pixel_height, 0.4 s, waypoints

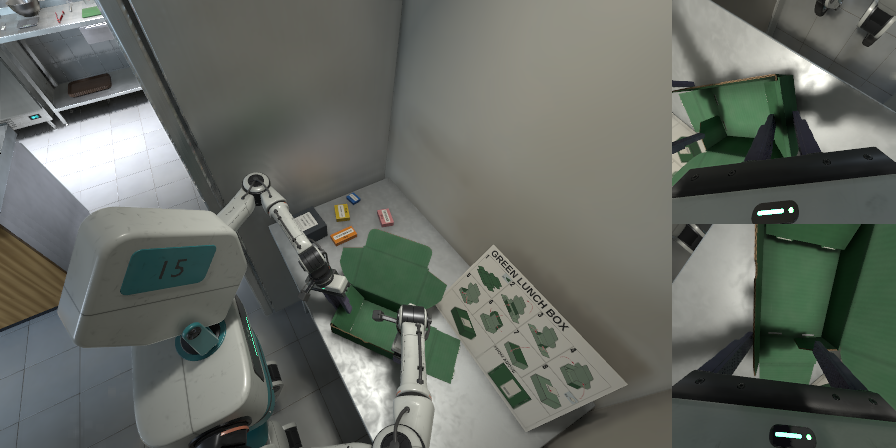R 167 993 326, 7 99 13, 46 -15 88, 111. L -20 1008 444, 32 94 -15, -85 35 40, 32. Base. Camera 1066, -3 78 62, 100 4 0

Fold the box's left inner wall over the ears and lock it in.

R403341067499500501500 L343304053497500519490 B500500500
